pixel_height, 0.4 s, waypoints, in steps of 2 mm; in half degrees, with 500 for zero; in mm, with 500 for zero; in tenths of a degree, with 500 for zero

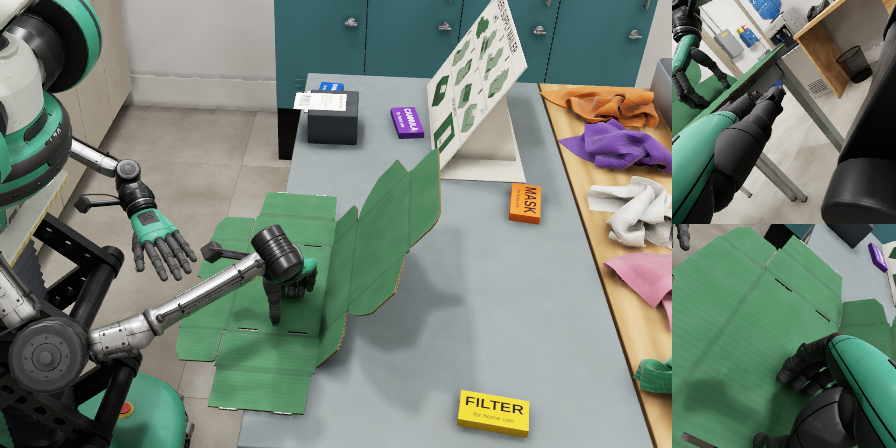R -72 902 984, -1 100 0, 12 0 99, 51, tips 18 14 125, 21 80 126, 4 80 125, -13 81 122, -28 83 110. L -317 1006 1161, 23 88 -42, -45 48 75, 29, tips 55 -104 74, 27 -143 97, 5 -153 102, -18 -145 97, -40 -123 85. Base. Camera 1719, 1 60 80, 100 -2 0

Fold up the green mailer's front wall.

R280311401499499501504t489498499i501503500m501502501r500500500 L177290359501496501501i499500500r500500500l500499499 B500500500
